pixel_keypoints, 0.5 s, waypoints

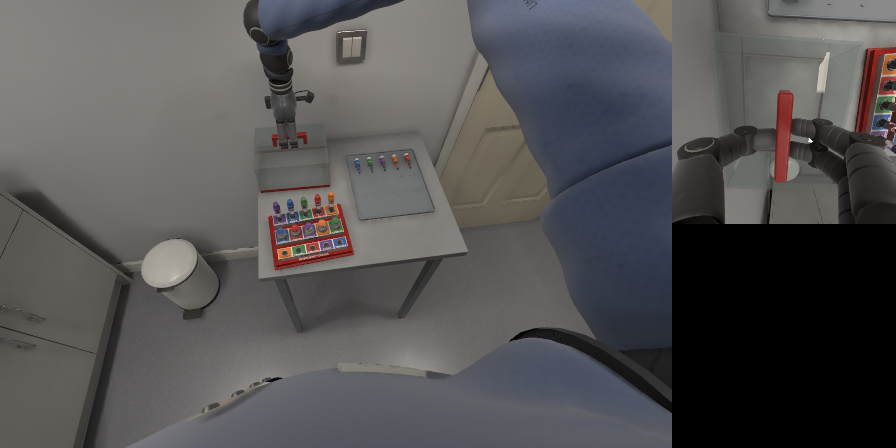R -145 -264 980, 0 54 84, 11 83 -54, 10, tips 0 -18 158, 15 14 161, -15 14 160. Base. Head -8 57. Camera 1678, 0 -53 -84

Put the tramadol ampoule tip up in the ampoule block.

R448324501453370498453377504t500514492i500487493m500488494 B500500500 E500499
